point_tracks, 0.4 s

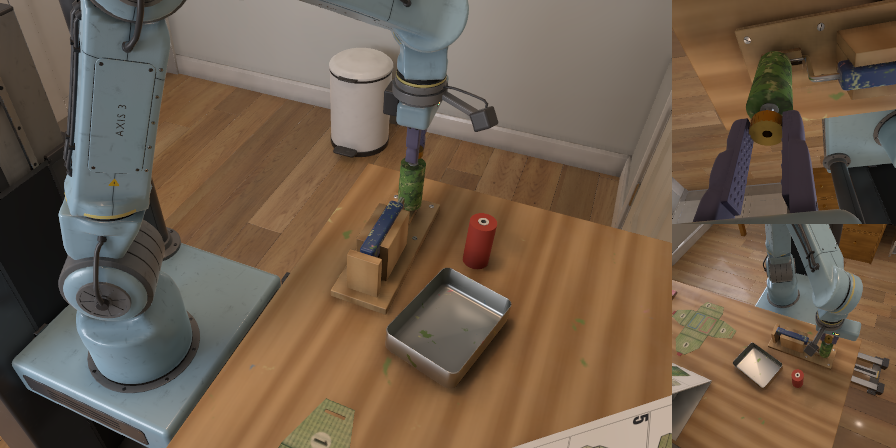R 107 -100 807, 1 74 67, -38 62 -68, 22. Camera 1419, -1 -74 -67
0: (420.5, 71.4, 0.727)
1: (416.7, 142.6, 0.822)
2: (408.0, 159.1, 0.793)

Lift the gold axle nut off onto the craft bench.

0: (421.3, 66.3, 0.722)
1: (415.1, 142.7, 0.810)
2: (410.9, 150.6, 0.796)
